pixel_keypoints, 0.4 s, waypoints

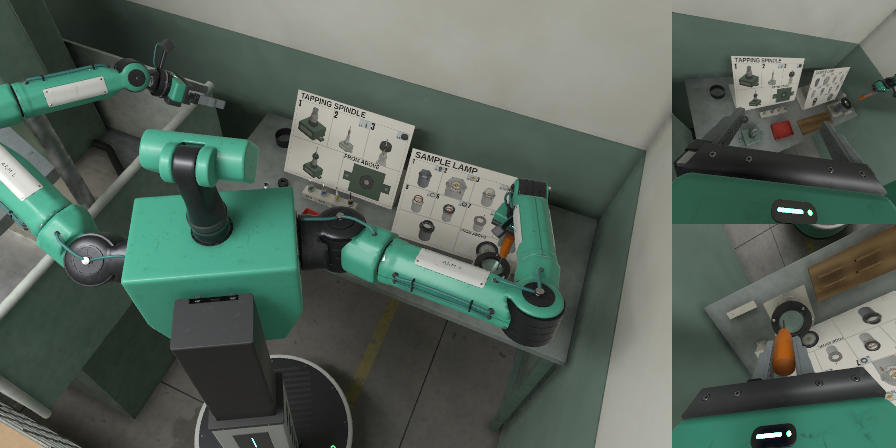R 457 55 1424, 1 60 80, -78 -49 38, 25. L -328 -335 1406, 76 9 64, 53 49 -69, 110. Base. Camera 2283, -1 -59 -81

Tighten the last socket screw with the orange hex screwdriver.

R686493496677537500670531493 L332291500385321500367297500 B500500500
